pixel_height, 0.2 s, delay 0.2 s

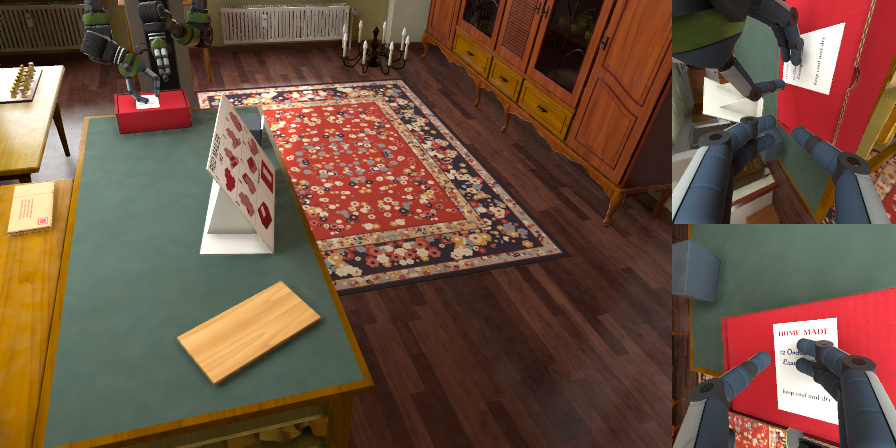R -606 837 1762, 47 86 -20, -86 40 -34, 27, tips 0 -23 145, 12 22 147, -12 20 146. L -574 795 1861, 31 50 -81, -15 86 48, 18, tips 0 18 146, 12 -17 147, -12 -17 146. Base. Camera 942, 4 61 79, 100 -6 0

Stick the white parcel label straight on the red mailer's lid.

R150097097500500500505t500501500i500500500m500510504 L164074146500500500499t500500500i500500500m500501500 B500500500
